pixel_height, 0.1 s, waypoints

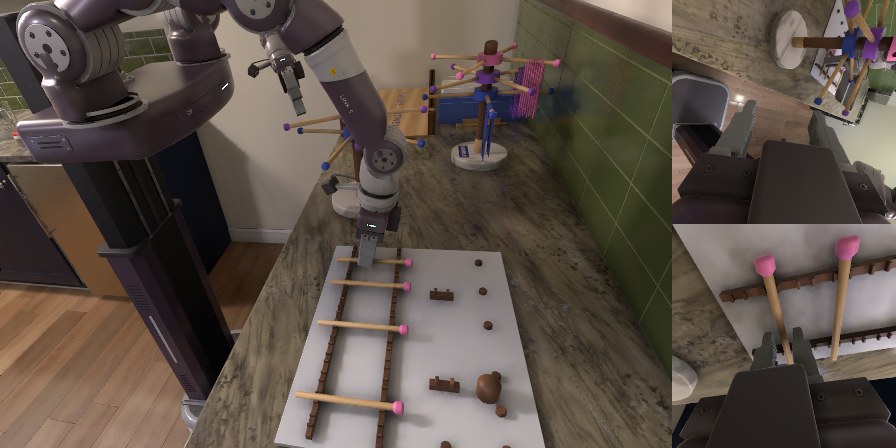R 8 471 566, -19 98 4, -21 0 -98, 23. L -137 304 1034, 28 64 -71, 3 -75 -67, 66. Base. Camera 508, -6 57 82, 99 11 0

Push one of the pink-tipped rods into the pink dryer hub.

R366257029500500499500 L297102203 B500500500
